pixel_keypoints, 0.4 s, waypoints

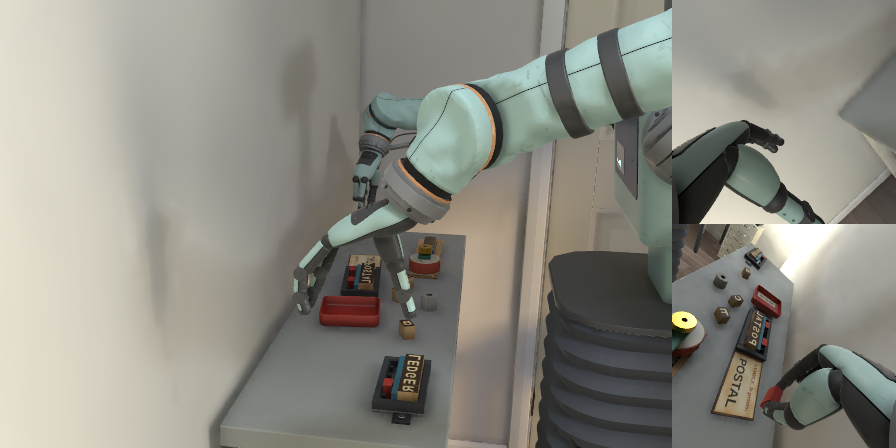R 61 -33 1536, 0 95 31, -53 27 -81, 7, tips 13 26 104, 14 53 105, 6 38 53. L 21 77 722, 0 96 28, 98 6 -19, 81, tips 13 10 103, 18 -89 104, 3 -90 105. Base. Camera 513, 0 -96 -28

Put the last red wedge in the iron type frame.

R535412381536502389532508391t501513496i502487496m500500500 L522437499573624500470612500 B500500500
